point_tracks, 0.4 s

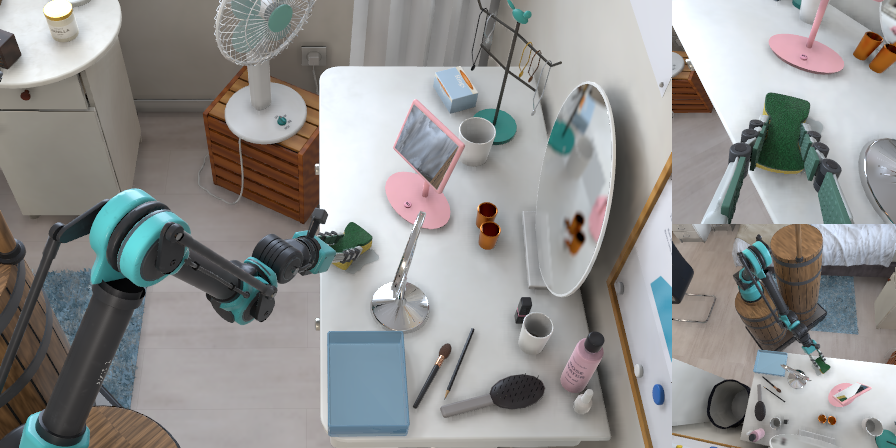R 20 45 1837, 51 -8 86, 74 55 -39, 40. Camera 1541, 2 -59 -81
0: (314.4, 250.2, 1.735)
1: (333.9, 236.4, 1.849)
2: (354.8, 252.3, 1.826)

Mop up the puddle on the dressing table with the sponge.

0: (328.9, 256.9, 1.729)
1: (347.8, 243.3, 1.843)
2: (368.1, 258.6, 1.821)
